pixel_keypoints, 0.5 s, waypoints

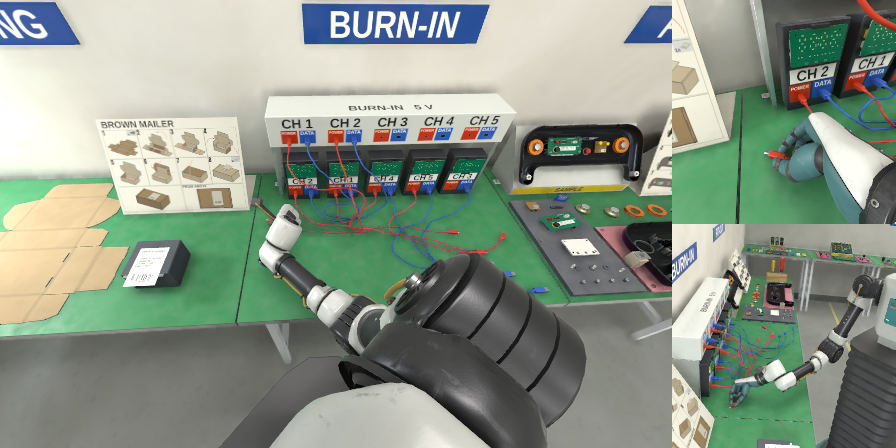R -205 -9 889, -58 26 77, 47 -67 58, 0, tips 16 35 125, 16 57 125, 7 43 73, -10 41 64, -21 39 58. Base. Head -49 49. Camera 688, 2 -65 -76

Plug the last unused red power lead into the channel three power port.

R454477482435496484439490484t501519493i502484494m500500494r500500494l501501496 B500499500
